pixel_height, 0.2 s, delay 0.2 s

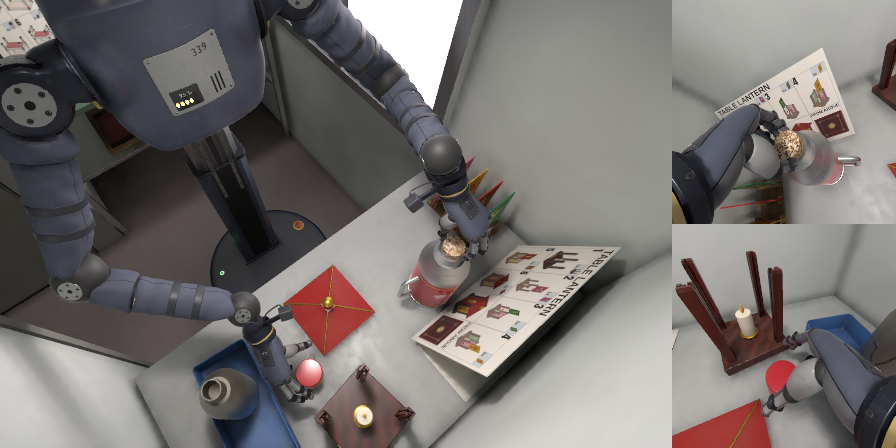R -89 978 112, 58 81 0, 1 0 -100, 96, tips 15 -11 123, 23 104 125, 6 105 126, -10 40 66, -22 39 60. L 234 780 337, -5 100 -7, -75 1 67, 38, tips 14 -21 124, 22 -75 125, 4 -73 125, -12 -67 122, -28 -69 109. Base. Camera 1064, -2 89 45, 100 2 0

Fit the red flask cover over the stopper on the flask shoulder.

R307369085500500500499t500501501i500500501m500500500l500500500 L454244287501500501486t505459484i498525493m501513497l500500500 B500500500
